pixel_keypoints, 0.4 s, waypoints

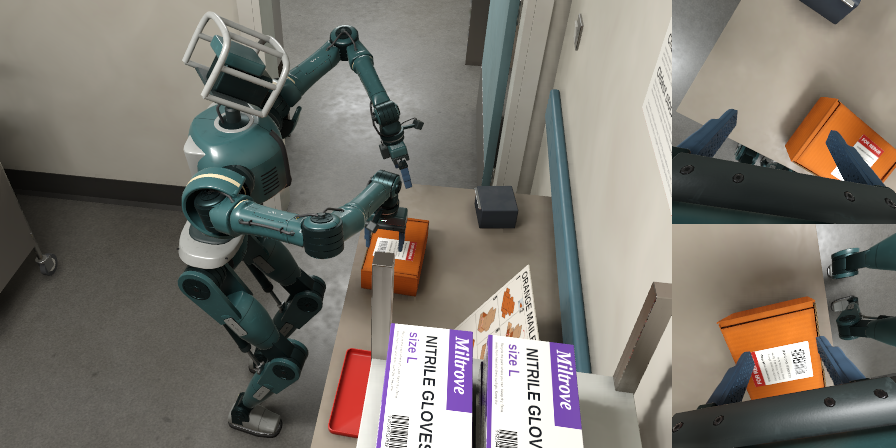R 131 54 1815, 3 74 67, -97 -13 18, 77. L 199 -150 2000, 28 76 58, 17 56 -81, 110. Base. Camera 1410, -3 -74 -67

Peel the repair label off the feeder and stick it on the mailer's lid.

R543505455567560455519550459 L556374500571440500560408500 B500500500
